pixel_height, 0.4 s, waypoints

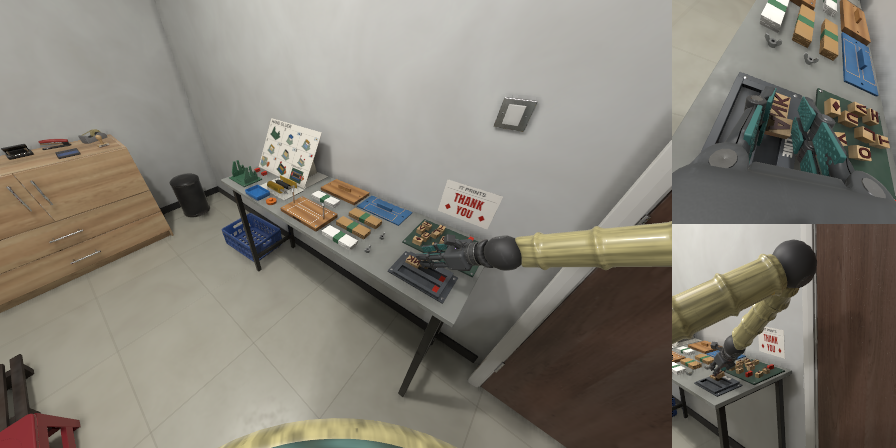R 301 573 564, -53 63 57, 66 -13 74, 32. Base. Camera 641, 0 61 79, 100 0 0

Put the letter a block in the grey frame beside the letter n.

R425258055500500500490 B500500500
